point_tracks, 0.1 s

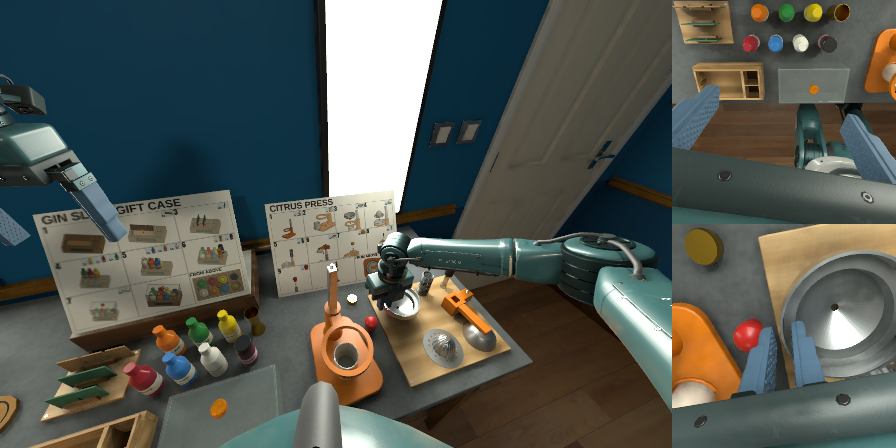R 135 222 625, 0 79 61, 94 -21 27, 15. L -337 10 277, 0 79 61, 100 -4 4, 110. Base. Camera 618, 0 -80 -60
0: (389.7, 274.7, 0.552)
1: (377.6, 304.7, 0.620)
2: (388.8, 300.8, 0.630)
10: (-36.3, 129.0, 0.204)
11: (116.7, 229.0, 0.280)
12: (5.9, 232.8, 0.274)
base: (0.000, 0.000, 0.000)

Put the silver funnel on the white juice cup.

0: (390.0, 274.7, 0.552)
1: (380.1, 303.9, 0.622)
2: (386.6, 301.7, 0.627)
10: (-36.3, 129.0, 0.203)
11: (116.8, 228.9, 0.280)
12: (5.9, 232.8, 0.274)
